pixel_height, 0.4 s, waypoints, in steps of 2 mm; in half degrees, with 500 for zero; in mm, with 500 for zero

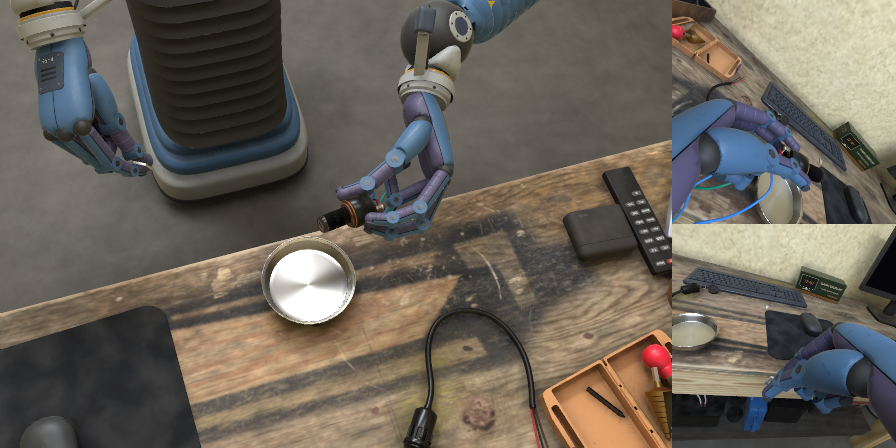R -184 662 417, 45 88 -15, -13 -10 -99, 0, tips 17 38 143, 15 49 143, 7 35 72, -9 35 59. L 65 633 356, -75 9 -66, -66 -21 72, 28, tips 14 -24 145, 24 -65 143, 6 -69 143, -9 -36 57. Camera 1658, 5 89 46, 100 -6 0

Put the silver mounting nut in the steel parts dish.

R138159502500501501500t499505500i501494498m500500499r500499502 L360200512500501500485t503468496i498515495m500523490r500500500
